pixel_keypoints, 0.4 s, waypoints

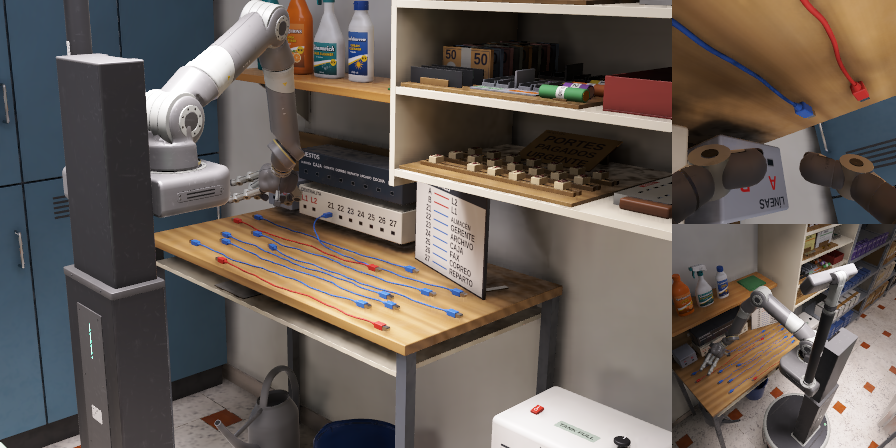R -191 -72 2663, -20 47 86, -98 -16 -14, 22, tips 0 -24 158, 30 125 157, 0 21 160, -30 123 159. Camera 1544, 0 -96 -27

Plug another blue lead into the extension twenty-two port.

R436440523439476521423475519t500499500i500499501m500500500r500502498
